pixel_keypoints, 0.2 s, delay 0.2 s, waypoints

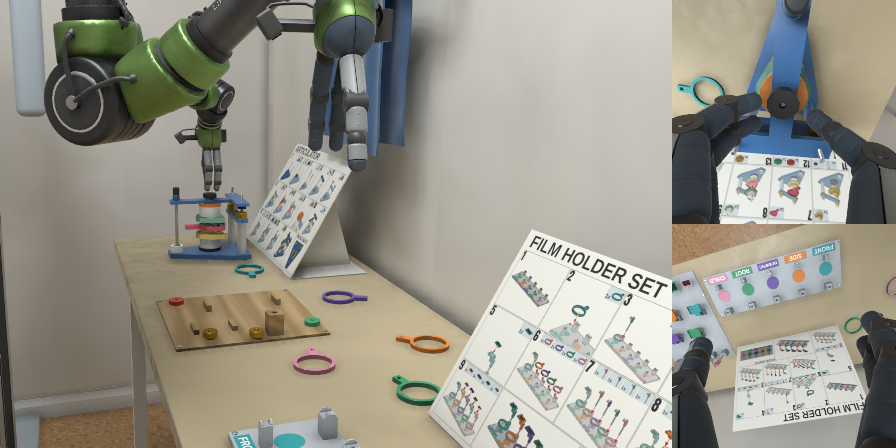R 4 -78 722, -3 97 22, -21 -22 95, 126, tips 0 -75 146, 12 74 147, -12 74 147. L -315 -103 1810, -2 98 20, -34 -20 92, 40, tips 0 29 145, 12 -27 146, -12 -28 147. Base. Camera 481, 3 -98 -22

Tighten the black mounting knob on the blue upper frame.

R507195500520396500489370500t500500500i500500500m500500500 L373372503371442500377446505t500500500i500500500m500500500 B500500500
